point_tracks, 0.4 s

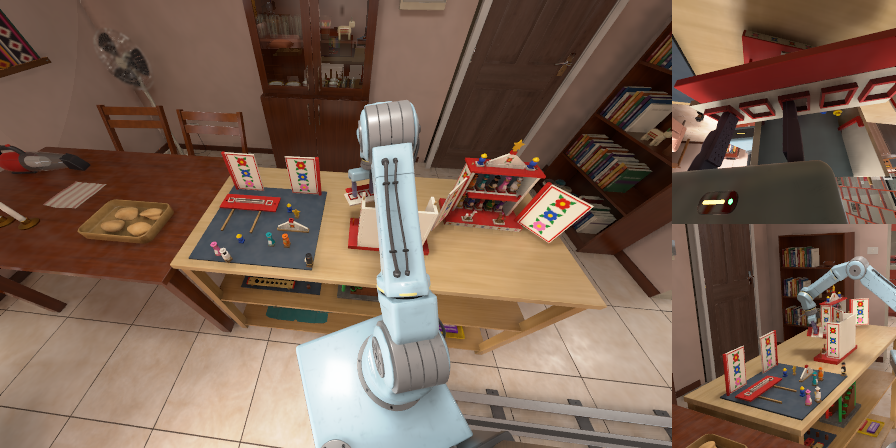R 125 -125 829, 5 82 57, 94 -23 24, 55. Base. Head -19 49. Camera 711, 0 -66 -76
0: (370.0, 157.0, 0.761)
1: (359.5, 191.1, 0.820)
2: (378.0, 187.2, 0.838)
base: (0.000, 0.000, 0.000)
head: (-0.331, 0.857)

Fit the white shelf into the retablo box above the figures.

0: (380.2, 156.2, 0.763)
1: (368.6, 189.5, 0.823)
2: (385.9, 188.1, 0.831)
